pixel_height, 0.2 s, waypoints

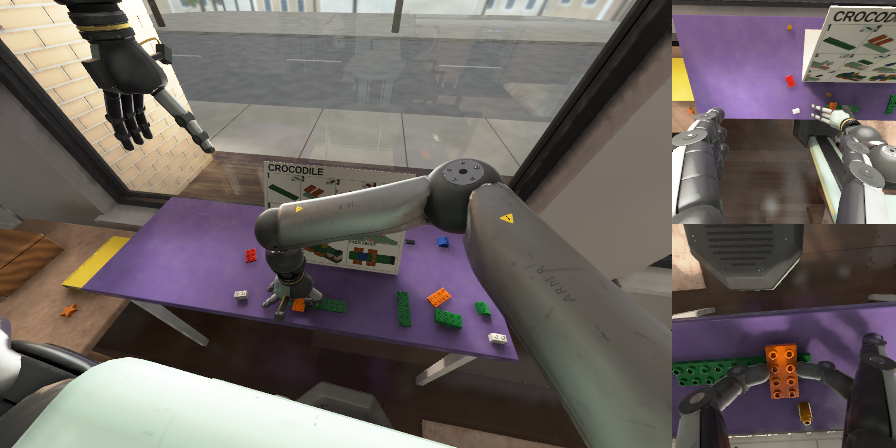R -100 599 261, 0 100 1, -99 0 15, 25, tips 0 -24 129, 23 90 139, 0 19 131, -23 92 137. L -309 201 397, 0 100 0, 98 0 -21, 126, tips 0 76 145, 23 -74 147, 0 -74 147, -23 -74 147. Base. Camera 611, 0 73 68, 100 0 0

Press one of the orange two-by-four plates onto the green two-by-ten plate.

R298300016499501500503t500499500i500500501m500501500r500501500 L169139409500500500500 B500500500
